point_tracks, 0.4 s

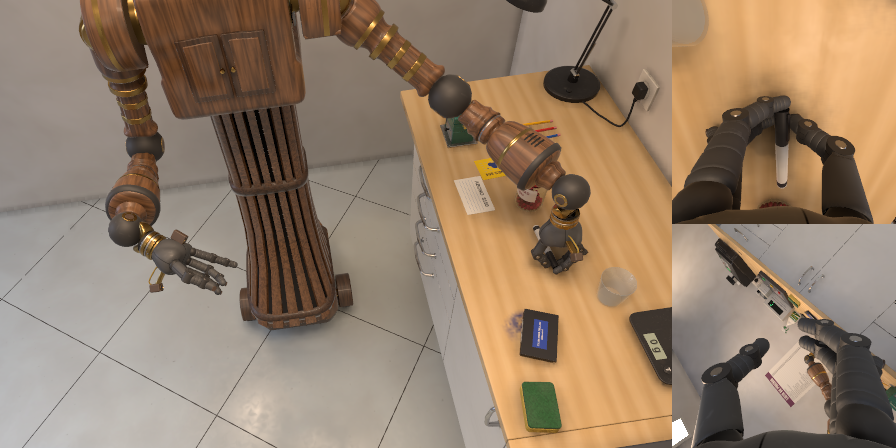R -260 126 1183, 86 49 -14, 20 -8 98, 34, tips 0 -26 145, 23 24 146, 0 25 147, -23 101 131. L 525 92 1337, 12 68 72, -99 12 5, 10, tips 0 13 144, 23 -2 145, 0 -15 147, -23 -84 143. Camera 1165, -7 -61 -79
0: (167.8, 254.0, 1.200)
1: (208.4, 283.9, 1.157)
2: (218.9, 279.4, 1.210)
3: (0.000, -0.026, 0.145)
4: (0.023, 0.024, 0.146)
5: (0.000, 0.025, 0.147)
6: (-0.023, 0.101, 0.131)
10: (560.4, 227.4, 1.251)
11: (545.3, 261.7, 1.338)
12: (557.9, 260.3, 1.336)
13: (0.000, 0.013, 0.144)
14: (0.023, -0.002, 0.145)
15: (0.000, -0.015, 0.147)
16: (-0.023, -0.084, 0.143)

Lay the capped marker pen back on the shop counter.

0: (167.8, 253.9, 1.200)
1: (208.3, 283.9, 1.157)
2: (218.8, 279.3, 1.210)
4: (0.023, 0.025, 0.147)
5: (0.000, 0.026, 0.147)
6: (-0.023, 0.103, 0.129)
10: (560.2, 227.4, 1.251)
11: (544.8, 261.8, 1.338)
12: (558.2, 260.3, 1.336)
13: (0.000, 0.015, 0.144)
14: (0.023, -0.004, 0.145)
15: (0.000, -0.017, 0.147)
16: (-0.023, -0.085, 0.142)
